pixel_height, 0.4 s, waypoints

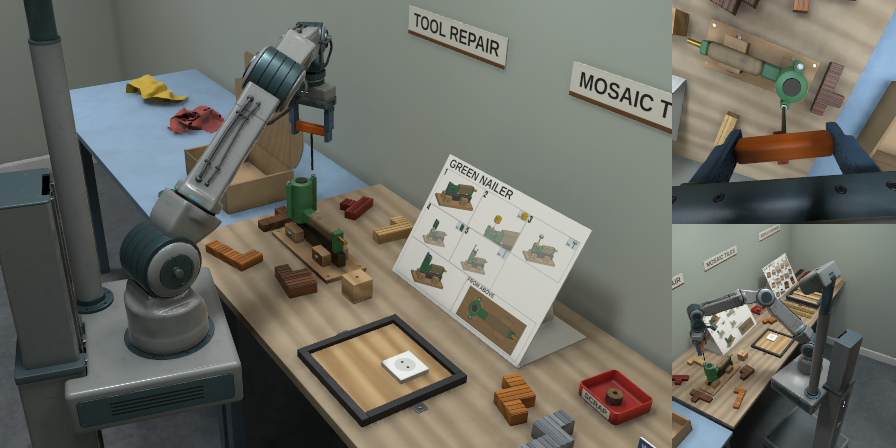R -57 699 1746, 0 100 -1, -84 1 54, 83. Base. Camera 980, 0 48 88, 100 0 0

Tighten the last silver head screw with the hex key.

R311137267500488500490
